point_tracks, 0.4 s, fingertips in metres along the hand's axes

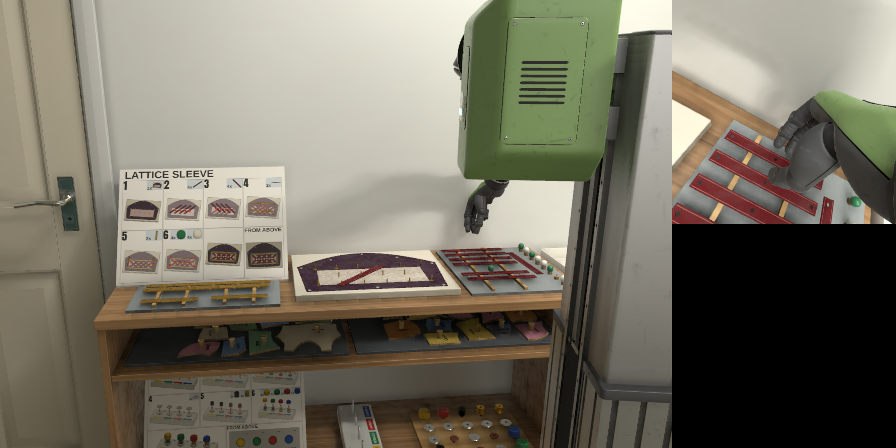R 382 12 1655, -15 99 4, -15 -6 99, 24, tips 15 27 124, 24 66 126, 6 67 126, -10 40 66. Base. Camera 548, 0 -96 -27
0: (480.0, 184.5, 1.650)
1: (476.1, 228.0, 1.634)
2: (470.1, 226.8, 1.677)
3 thumb: (0.015, 0.027, 0.124)
4 index: (0.024, 0.066, 0.126)
5 middle: (0.006, 0.067, 0.126)
6 ring: (-0.010, 0.040, 0.066)
base: (0.000, 0.000, 0.000)

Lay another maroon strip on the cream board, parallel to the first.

0: (480.0, 185.4, 1.651)
1: (476.2, 228.9, 1.634)
2: (470.2, 227.7, 1.678)
3 thumb: (0.016, 0.027, 0.124)
4 index: (0.024, 0.067, 0.126)
6 ring: (-0.010, 0.040, 0.065)
